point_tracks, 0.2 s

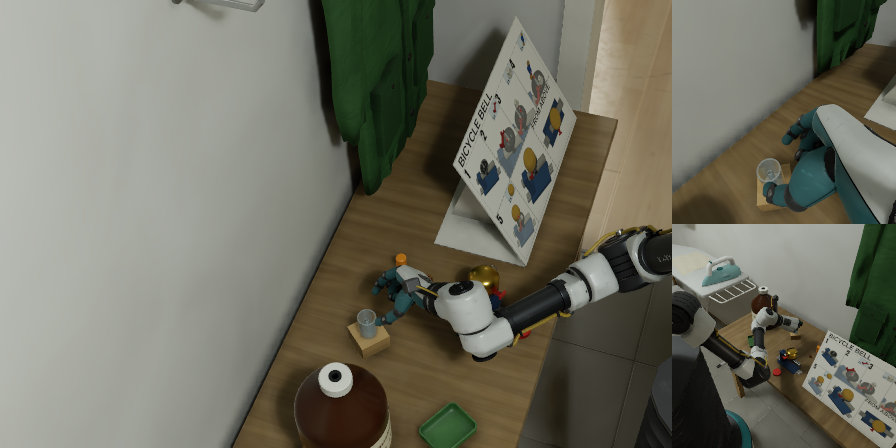R 79 148 1906, -62 51 59, -7 -79 61, 33, tips 15 13 124, 15 80 125, 6 44 74, -10 40 66, -21 39 60. Base. Camera 1727, -9 -61 -79
0: (422.1, 272.2, 1.835)
1: (379.7, 316.0, 1.890)
2: (376.8, 291.7, 1.922)
3: (0.015, 0.013, 0.124)
4: (0.015, 0.080, 0.125)
5: (0.006, 0.044, 0.074)
6: (-0.010, 0.040, 0.066)
7: (-0.021, 0.039, 0.060)
base: (0.000, 0.000, 0.000)

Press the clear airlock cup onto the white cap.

0: (422.1, 272.5, 1.835)
1: (379.7, 316.4, 1.889)
2: (376.9, 291.9, 1.922)
3: (0.015, 0.014, 0.124)
5: (0.006, 0.044, 0.075)
6: (-0.010, 0.040, 0.067)
7: (-0.022, 0.039, 0.059)
